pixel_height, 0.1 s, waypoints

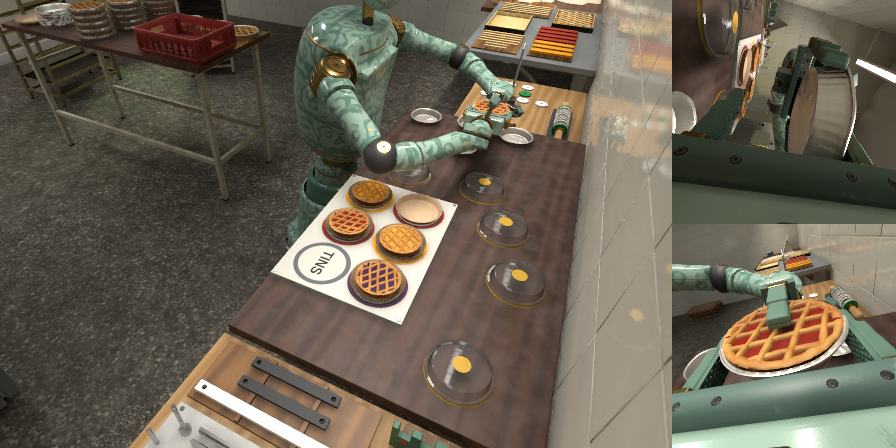R 492 625 1258, 45 7 89, 89 0 -46, 106. L 492 651 1257, -44 0 -90, 1 -100 0, 84. Base. Camera 790, 0 66 75, 100 0 0

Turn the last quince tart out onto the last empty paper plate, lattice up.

R489109166510500519498 L486117139510501519499 B500500500
